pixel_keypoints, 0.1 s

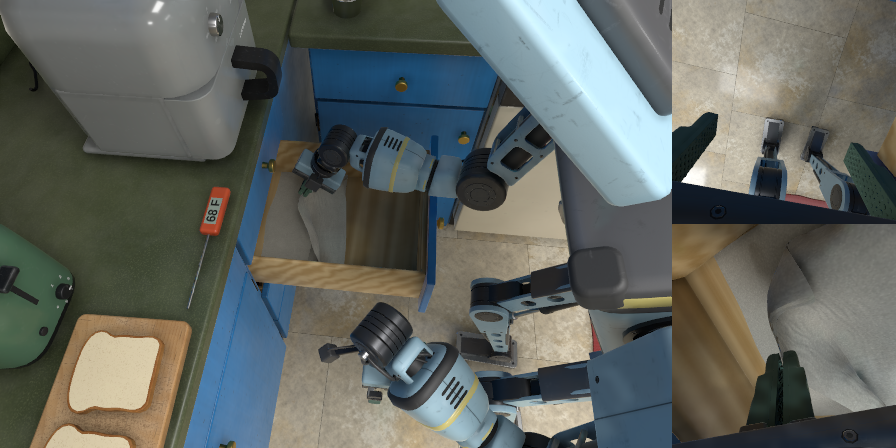R -79 -84 1166, -41 40 82, 86 47 20, 2. L 77 264 864, 5 49 87, 12 -87 48, 110. Camera 1569, -5 -49 -87

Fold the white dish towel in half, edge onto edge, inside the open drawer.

R483420525457448517462453517 L542685500
